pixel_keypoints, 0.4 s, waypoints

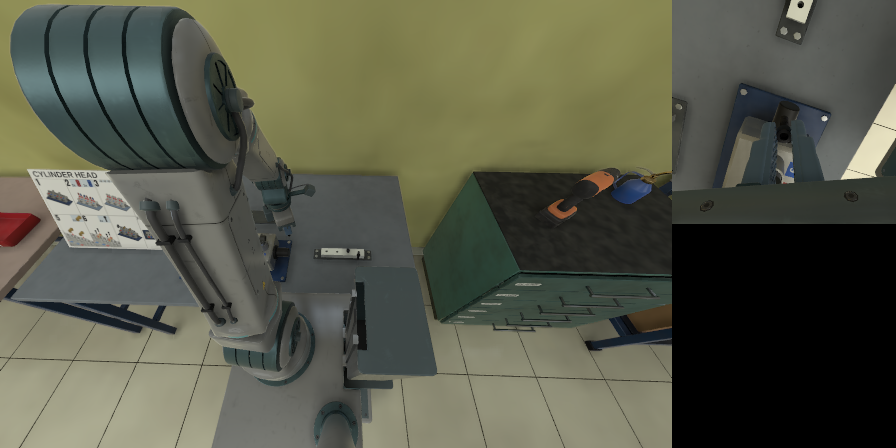R -151 15 694, 0 58 81, 38 75 -54, 12. Base. Head -89 54. Camera 765, 0 -58 -81

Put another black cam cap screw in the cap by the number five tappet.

R404458422414498425420501441 B500500500 E500500
